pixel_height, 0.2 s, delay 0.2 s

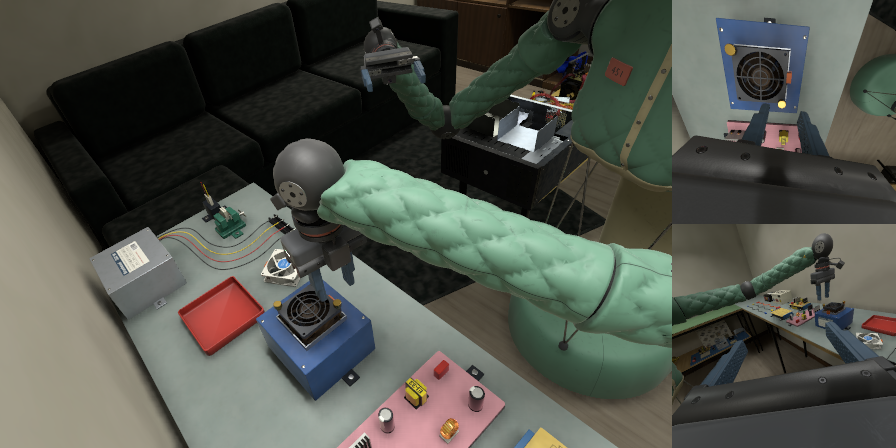R 78 398 934, 8 7 -99, -100 -2 -8, 110. L -77 496 432, 0 100 0, 86 0 52, 40. Camera 670, -10 65 75, 99 15 0

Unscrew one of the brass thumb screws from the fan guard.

R395080271500500500500 L336299139500500500482
